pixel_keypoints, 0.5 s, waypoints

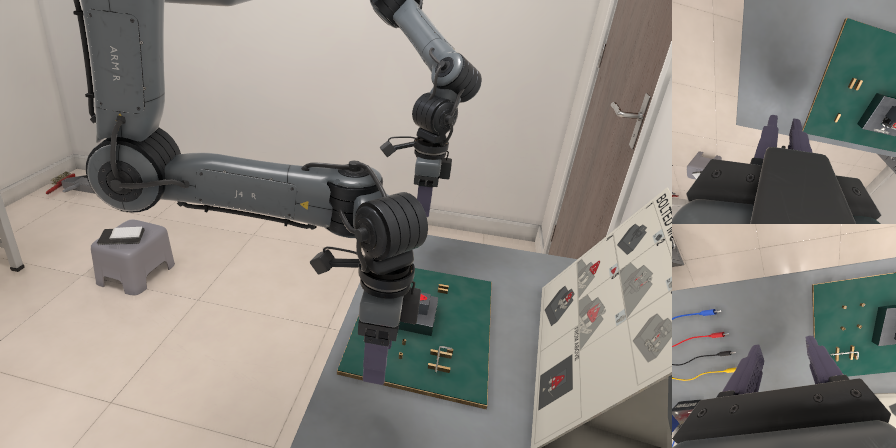R 58 183 714, -3 87 49, 22 -47 85, 60. L 188 -35 1111, -3 87 49, -22 47 -85, 20. Base. Camera 629, 3 -87 -49

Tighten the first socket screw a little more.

done
